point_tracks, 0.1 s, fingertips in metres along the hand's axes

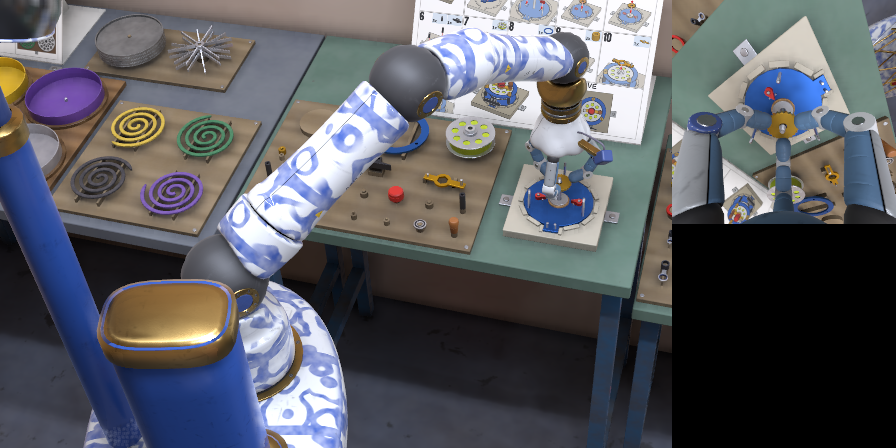R 356 -65 1787, 12 69 71, -99 17 0, 28, tips 0 -24 133, 19 10 134, -19 10 133. Base. Camera 1317, -10 -69 -71
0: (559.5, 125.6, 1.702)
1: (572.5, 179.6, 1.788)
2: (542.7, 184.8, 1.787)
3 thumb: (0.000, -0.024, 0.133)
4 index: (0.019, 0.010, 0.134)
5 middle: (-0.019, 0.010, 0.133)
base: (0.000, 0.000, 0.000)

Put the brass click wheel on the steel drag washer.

0: (559.1, 135.6, 1.717)
1: (567.5, 189.4, 1.802)
2: (546.8, 193.0, 1.802)
3 thumb: (0.000, -0.021, 0.131)
4 index: (0.014, 0.008, 0.131)
5 middle: (-0.015, 0.007, 0.130)
